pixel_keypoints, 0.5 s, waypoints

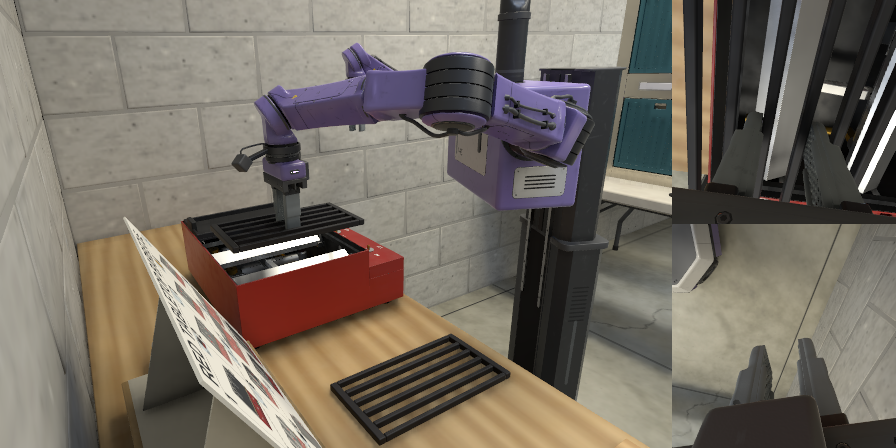R 69 -314 1460, 4 94 33, -86 -14 49, 24. L -94 -7 885, 4 94 35, -51 -28 81, 34. Base. Camera 505, -4 -94 -33

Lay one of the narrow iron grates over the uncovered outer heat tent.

R519297500526355500514354500 L448439522450520515458529528 B500500500
